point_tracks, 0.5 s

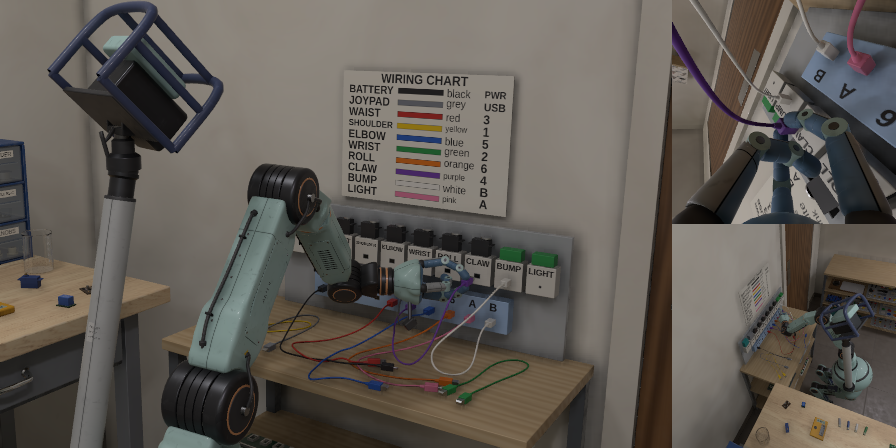R 269 123 1700, 100 1 -2, 2 -27 96, 19, tips 0 29 102, 12 2 143, -11 2 144. Base. Camera 652, 1 -98 -22
0: (405.9, 280.7, 1.702)
1: (464.2, 284.6, 1.682)
2: (461.8, 278.4, 1.719)
3: (0.000, 0.029, 0.102)
4: (0.012, 0.002, 0.143)
5: (-0.011, 0.002, 0.144)
base: (0.000, 0.000, 0.000)

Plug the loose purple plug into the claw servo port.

0: (406.5, 280.8, 1.705)
1: (464.3, 283.5, 1.691)
2: (462.7, 279.7, 1.714)
4: (-0.007, 0.001, 0.133)
5: (0.008, 0.000, 0.133)
